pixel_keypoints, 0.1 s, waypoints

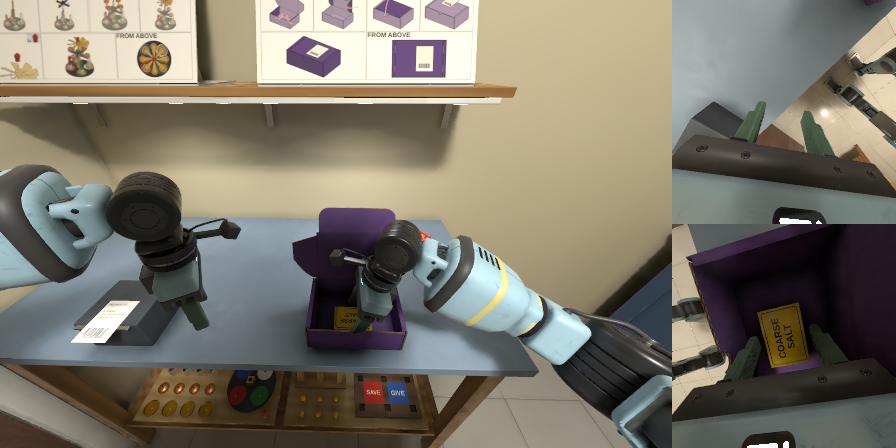R 40 199 491, -31 78 54, 4 -56 83, 69. L -241 150 402, -2 83 55, 47 50 -73, 50. Base. Camera 466, 0 -83 -56

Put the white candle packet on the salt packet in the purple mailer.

R553547394528641401525585416 L338549500365649501364603500 B500500500
